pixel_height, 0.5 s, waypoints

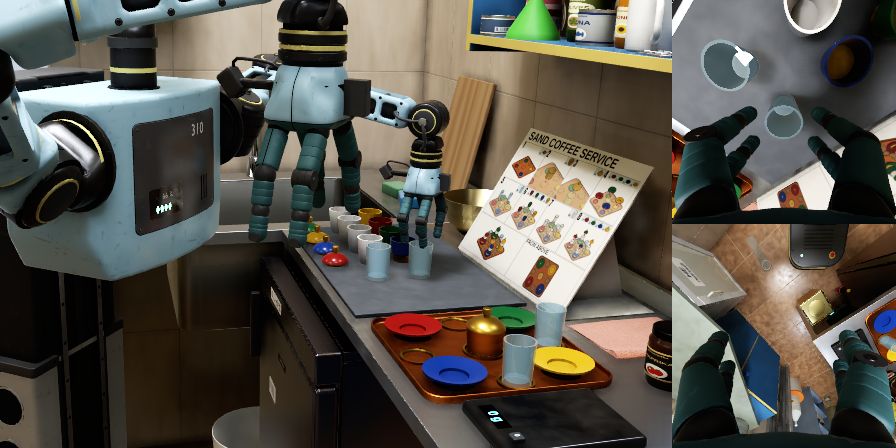R -19 191 732, 0 100 0, 37 0 93, 112, tips 19 -66 131, 19 66 131, -19 66 131, -19 -66 131. L 176 434 1516, 0 100 0, 47 0 88, 55, tips 19 36 131, 19 -36 131, -19 -36 131, -19 36 131. Base. Camera 526, 1 27 96, 100 -3 0

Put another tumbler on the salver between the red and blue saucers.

R307211334500500500500t500500500i500500500m500500500r500500500 L420245068500500500481t500490500i500510500m500510500r500490501 B500500500
